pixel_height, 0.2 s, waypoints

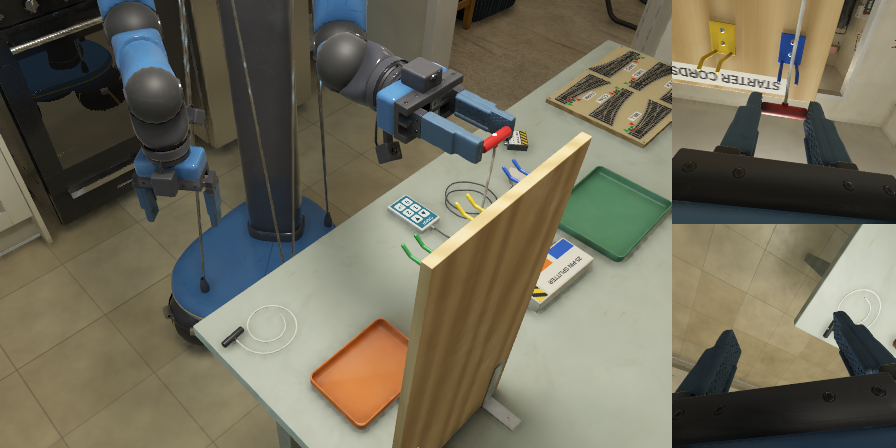R -244 680 692, 0 100 0, 99 0 -11, 94. L 162 393 518, 67 -5 -74, 74 -4 67, 44. Camera 867, 0 71 70, 100 0 0

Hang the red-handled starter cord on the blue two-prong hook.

R183212187 L505146473496496502490
